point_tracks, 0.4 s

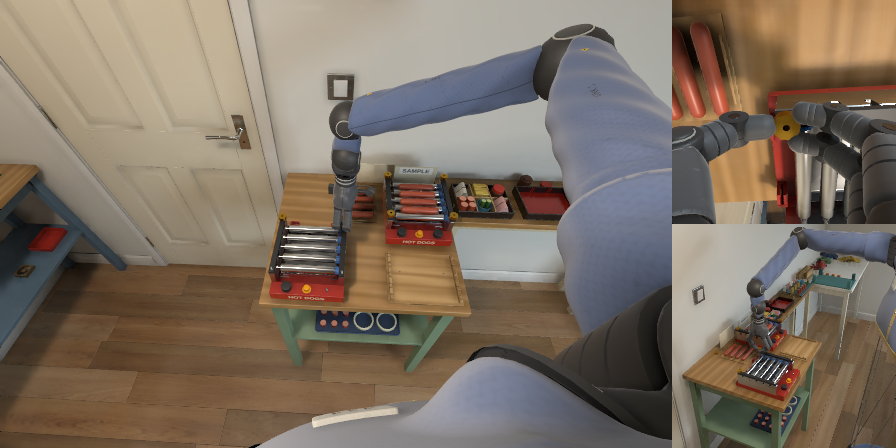R 29 -11 996, 1 63 78, -18 77 -61, 12, tips 0 -19 158, 15 16 160, -15 15 159. Base. Head -19 51. Camera 869, 0 -63 -78
0: (344.3, 193.9, 0.902)
1: (344.6, 215.9, 1.006)
2: (342.9, 223.5, 0.986)
3: (0.000, -0.019, 0.158)
4: (0.015, 0.016, 0.160)
5: (-0.015, 0.015, 0.159)
base: (0.000, 0.000, 0.000)
head: (-0.333, 0.887)

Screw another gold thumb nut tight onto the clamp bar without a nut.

0: (344.8, 193.6, 0.902)
1: (346.6, 218.1, 0.999)
2: (341.7, 220.9, 0.992)
3: (0.000, -0.013, 0.154)
4: (0.015, 0.009, 0.157)
5: (-0.015, 0.010, 0.156)
